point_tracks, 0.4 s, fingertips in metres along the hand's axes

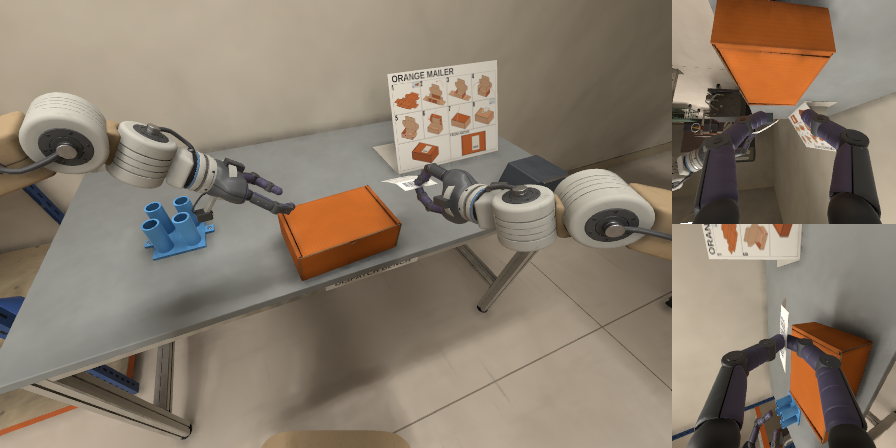R 175 -81 560, -29 -31 91, 13 92 36, 0, tips 0 -5 145, 0 5 146. L -107 -52 535, 64 17 75, -54 -59 59, 39, tips 0 28 146, 0 -27 147. Base. Head 0 45. Camera 1299, 0 -71 -71
0: (459.5, 197.1, 0.452)
1: (418.8, 179.5, 0.557)
2: (419.0, 188.9, 0.564)
3 thumb: (0.000, -0.005, 0.145)
4 index: (0.000, 0.005, 0.146)
10: (223.9, 179.6, 0.444)
11: (275.0, 189.2, 0.552)
12: (287.7, 205.3, 0.517)
13 thumb: (0.000, 0.028, 0.146)
14 index: (0.000, -0.027, 0.147)
base: (0.000, 0.000, 0.000)
head: (-0.001, 0.784)

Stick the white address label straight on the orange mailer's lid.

0: (428.2, 200.0, 0.451)
1: (391.3, 182.5, 0.555)
2: (392.0, 191.8, 0.562)
3 thumb: (0.000, 0.020, 0.128)
4 index: (0.000, -0.033, 0.117)
10: (239.7, 177.6, 0.463)
11: (286.0, 186.7, 0.571)
12: (299.4, 201.8, 0.536)
